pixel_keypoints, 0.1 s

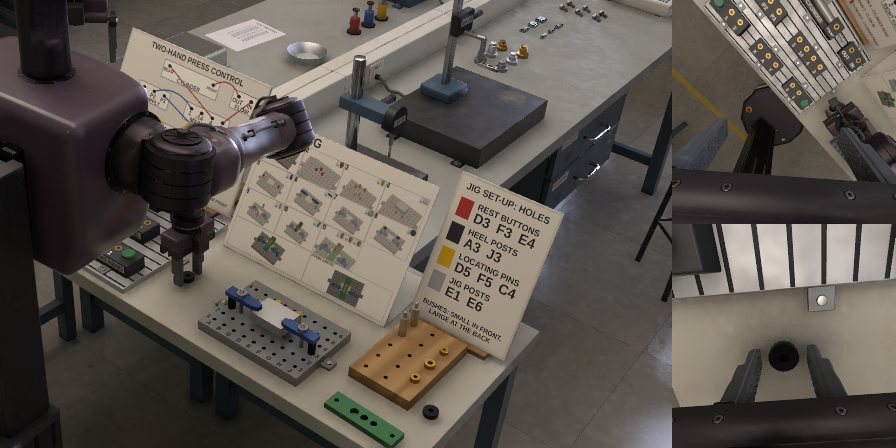R -305 103 2027, -8 82 56, 59 -41 69, 44. L -479 -317 1842, -8 82 57, 99 -1 16, 110. Base. Camera 1274, 8 -82 -57

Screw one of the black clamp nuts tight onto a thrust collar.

R352504501341585501363565501 L240156500 B500500500
